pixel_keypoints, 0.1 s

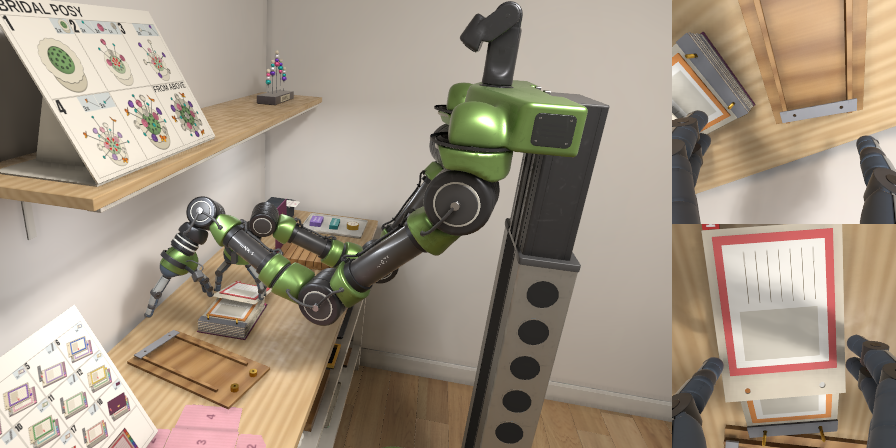R -276 189 1400, -6 94 34, 98 12 -15, 118, tips 0 -68 146, 12 67 147, -12 67 147. L -384 189 1200, -14 87 47, -71 24 -66, 126, tips 0 79 144, 12 -78 145, -12 -77 145. Base. Camera 760, 6 -93 -36

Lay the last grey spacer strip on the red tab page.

R403537498380589499429599498t500485495i500515495m500515495 L339559503313637499365604503t500500500i500500500m500500500 B500500500
